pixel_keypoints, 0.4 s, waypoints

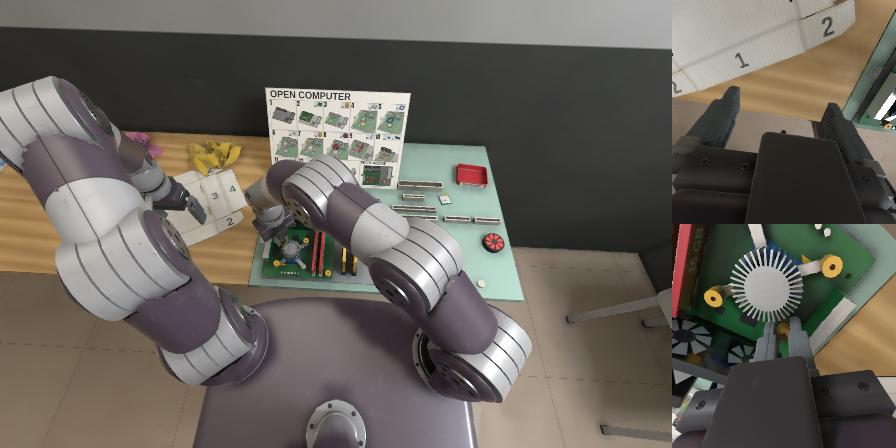R -162 42 848, 1 48 88, -79 54 -29, 15. L -401 -18 759, 0 48 88, 100 5 -2, 94. Base. Camera 809, 0 -48 -88

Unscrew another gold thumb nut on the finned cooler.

R436489501452518497435523504 L322448500368490500325486500 B500500500
